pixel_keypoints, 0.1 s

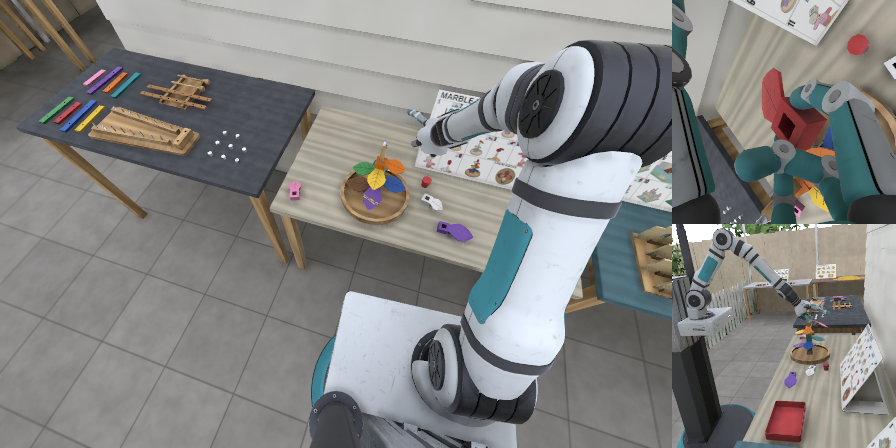R 291 -264 884, 8 -19 98, -61 77 20, 85, tips 0 -107 138, 23 -9 147, -12 -17 93, -15 19 147, -97 -32 140. Camera 1649, 0 -48 -88

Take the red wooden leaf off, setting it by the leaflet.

R613376535605366538589401525i486508493m500500500r512489493l500500500
